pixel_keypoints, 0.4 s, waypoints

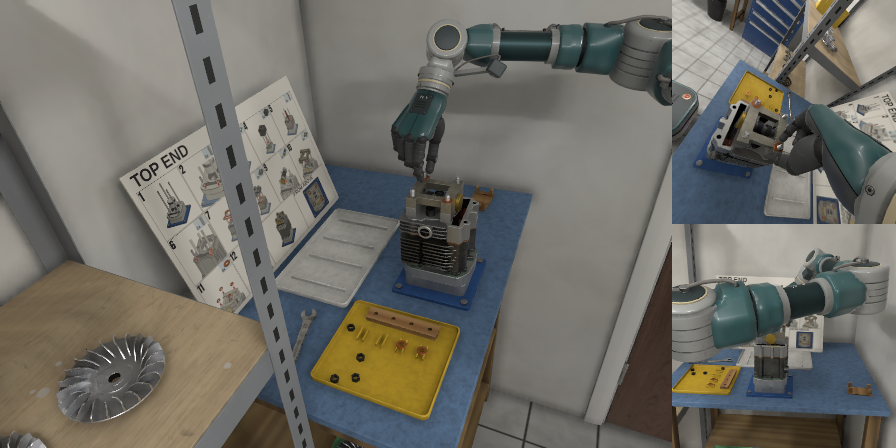R 163 -97 865, 11 82 56, -61 50 -62, 9, tips 15 30 125, 15 64 125, 6 44 72, -10 40 65, -21 39 58. Base. Camera 1443, -10 -82 -57

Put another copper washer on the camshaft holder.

R586319494591407497582420493t500499500i500502500m500500500r500500500l500500500
